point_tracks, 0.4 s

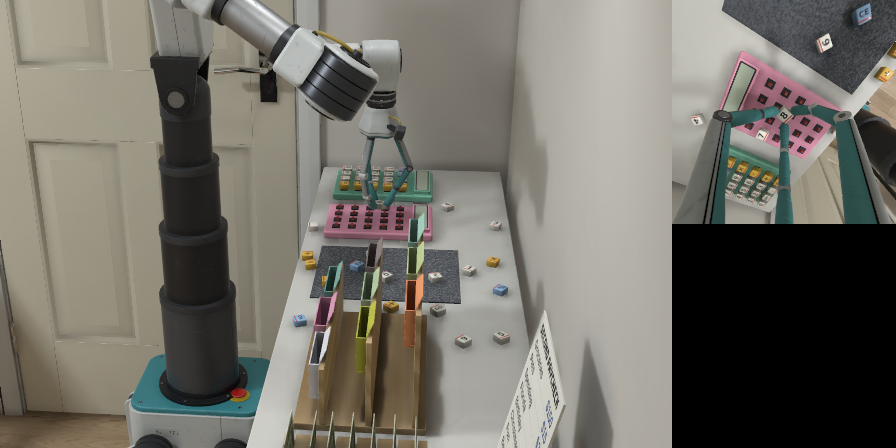R 88 -47 2010, 0 91 41, -100 -4 8, 22, tips 0 -16 200, 16 10 200, -16 10 200. Base. Camera 853, 0 -91 -41
0: (379.1, 143.8, 1.962)
1: (388.5, 200.0, 2.009)
2: (367.8, 199.3, 2.012)
3: (0.000, -0.016, 0.200)
4: (0.016, 0.010, 0.200)
5: (-0.016, 0.010, 0.200)
base: (0.000, 0.000, 0.000)

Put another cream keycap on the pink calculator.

0: (384.2, 144.6, 2.002)
1: (389.4, 198.7, 2.054)
2: (376.5, 199.7, 2.049)
3: (0.000, -0.013, 0.199)
4: (0.012, 0.008, 0.199)
5: (-0.012, 0.007, 0.199)
